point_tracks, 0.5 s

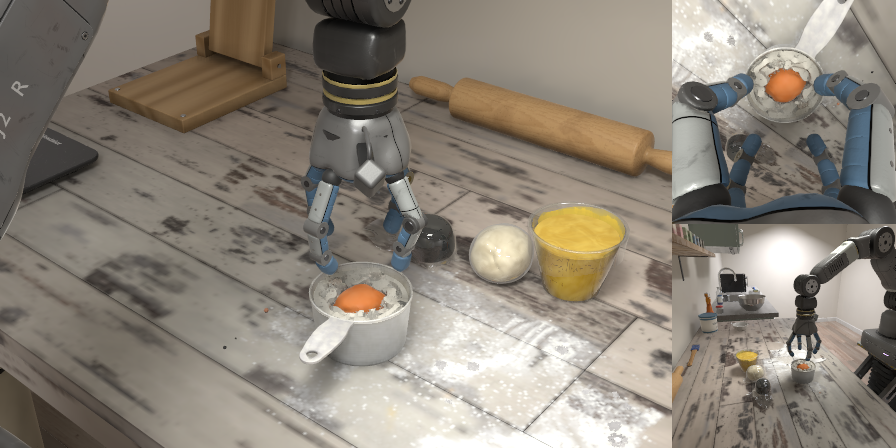R 22 13 831, 2 86 52, -75 -33 58, 69, tips 0 -42 124, 41 0 124, 0 41 124, -41 0 124. Camera 552, -3 -85 -52
0: (359.3, 111.0, 0.769)
1: (400.9, 256.7, 0.805)
2: (322.2, 221.5, 0.857)
3: (0.000, -0.042, 0.124)
4: (0.041, 0.000, 0.124)
5: (0.000, 0.041, 0.124)
6: (-0.041, 0.000, 0.124)

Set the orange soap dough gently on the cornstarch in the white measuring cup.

0: (359.1, 20.9, 0.730)
1: (431.6, 189.4, 0.750)
2: (296.0, 136.9, 0.834)
3: (0.000, -0.072, 0.124)
4: (0.073, 0.000, 0.123)
5: (0.000, 0.073, 0.123)
6: (-0.073, 0.000, 0.123)
